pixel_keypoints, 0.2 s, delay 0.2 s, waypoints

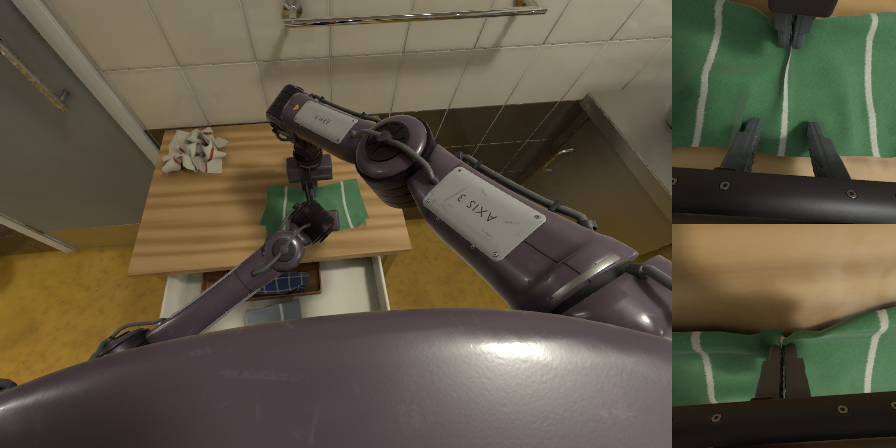R -66 -88 780, 1 53 85, 99 -10 5, 2. L -55 -3 728, -5 0 100, 99 -9 5, 44. Base. Camera 785, 0 -47 -88

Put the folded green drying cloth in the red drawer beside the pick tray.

R473408504471454503482452504 L477496504490490503465494503 B500500500
